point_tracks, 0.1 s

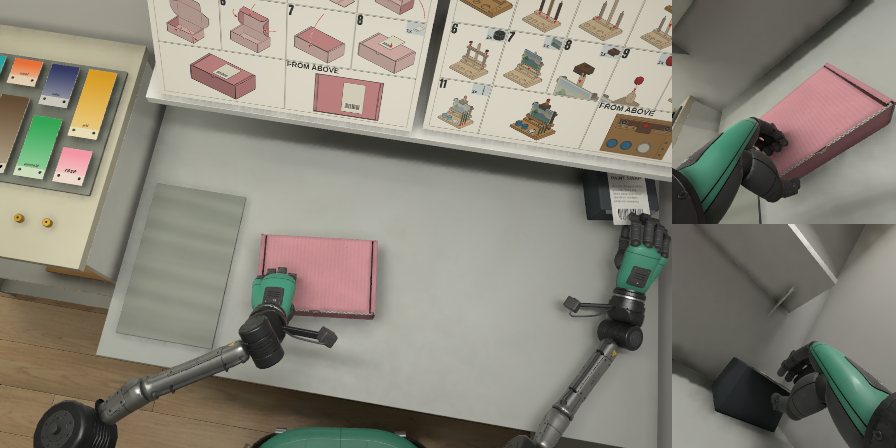R 596 3 1195, 25 -72 65, 11 -64 -76, 26, tips 15 27 124, 21 67 125, 4 67 125, -12 68 121, -28 70 109. L -95 152 1135, -1 34 94, -7 94 -34, 49, tips 15 -15 124, 21 -80 126, 4 -79 126, -13 -79 121, -28 -81 110. Base. Camera 2018, 0 -30 -95
0: (634.5, 270.5, 1.117)
1: (624.2, 231.7, 1.212)
2: (635.3, 217.2, 1.177)
3: (0.015, 0.027, 0.124)
4: (0.021, 0.067, 0.125)
5: (0.004, 0.067, 0.125)
6: (-0.012, 0.068, 0.121)
7: (-0.028, 0.070, 0.109)
10: (280.8, 287.5, 1.022)
11: (284.0, 320.0, 1.124)
12: (287.5, 284.4, 1.147)
13: (0.015, -0.015, 0.124)
14: (0.021, -0.080, 0.126)
15: (0.004, -0.079, 0.126)
16: (-0.013, -0.079, 0.121)
17: (-0.028, -0.081, 0.110)
base: (0.000, 0.000, 0.000)

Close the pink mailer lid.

0: (634.4, 270.1, 1.118)
1: (624.1, 231.5, 1.213)
2: (635.2, 216.9, 1.178)
3: (0.015, 0.026, 0.124)
10: (280.9, 287.5, 1.028)
11: (283.9, 320.7, 1.129)
12: (287.4, 285.9, 1.153)
13: (0.015, -0.015, 0.125)
14: (0.022, -0.078, 0.126)
15: (0.004, -0.079, 0.125)
